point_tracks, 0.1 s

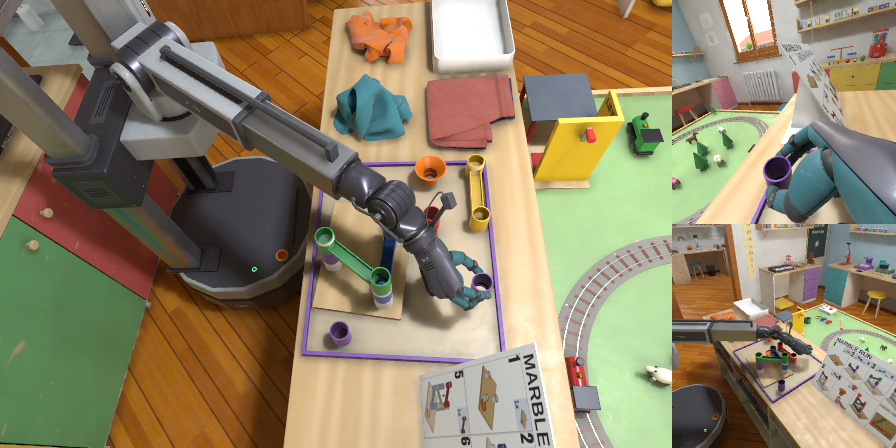R 269 115 817, 82 29 50, -2 88 -48, 31, tips 15 23 122, 24 69 123, 6 69 123, -8 28 64, -17 31 56. Base. Camera 1662, -14 -48 -87
0: (433.3, 268.7, 0.758)
1: (476.7, 271.3, 0.830)
2: (480.3, 297.2, 0.805)
3: (0.015, 0.023, 0.122)
4: (0.024, 0.069, 0.123)
5: (0.006, 0.069, 0.123)
6: (-0.008, 0.028, 0.064)
7: (-0.017, 0.031, 0.056)
base: (0.000, 0.000, 0.000)

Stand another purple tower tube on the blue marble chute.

0: (432.5, 265.3, 0.750)
1: (477.0, 272.2, 0.817)
2: (479.5, 290.9, 0.800)
3: (0.016, 0.040, 0.117)
4: (0.023, 0.061, 0.121)
5: (0.006, 0.059, 0.120)
6: (-0.008, 0.028, 0.063)
7: (-0.016, 0.031, 0.057)
